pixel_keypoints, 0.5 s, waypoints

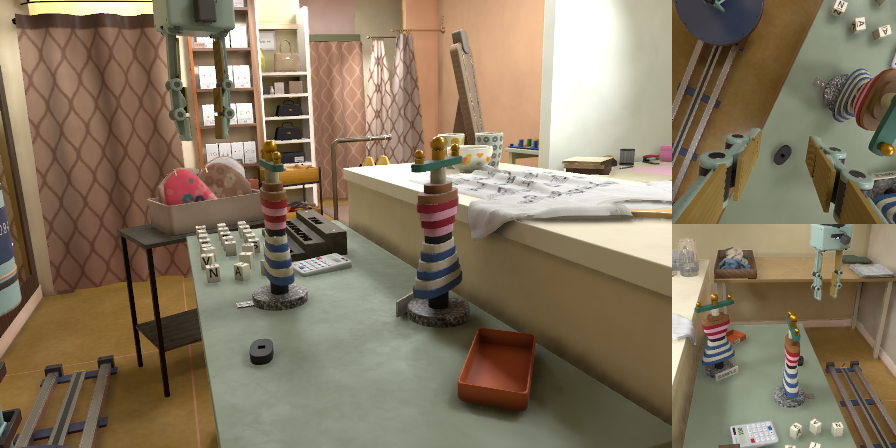R -239 -176 944, 3 98 20, 82 -14 56, 55. Base. Camera 416, -4 -98 -22

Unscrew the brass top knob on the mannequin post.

R433233654419323674454321631
